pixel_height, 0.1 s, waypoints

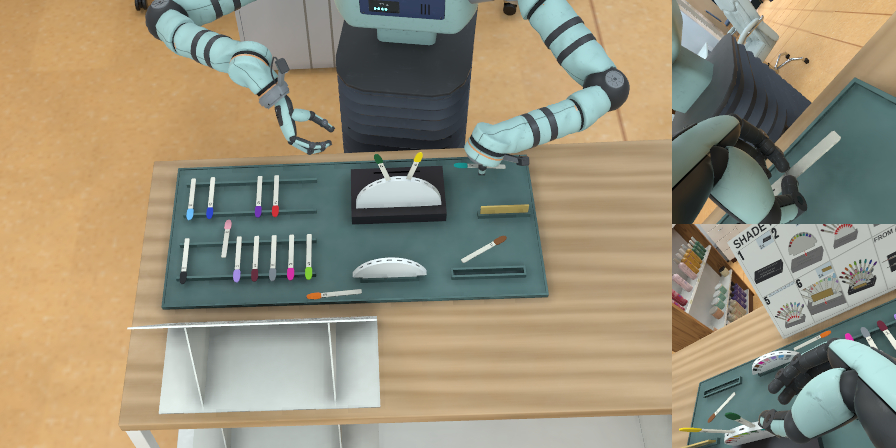R -96 1358 1158, 93 36 -7, -25 50 -83, 15, tips 13 25 104, 20 53 105, 5 53 105. L 220 1566 1230, -3 100 -5, 3 -5 -100, 0, tips 15 -30 90, 16 -48 91, 5 -37 57. Base. Camera 1605, -5 82 57, 100 6 0

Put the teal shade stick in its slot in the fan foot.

R326135247500500500499t500500500m500499500 L475161060495494504501t500498499i500503499m500500500 B501500500
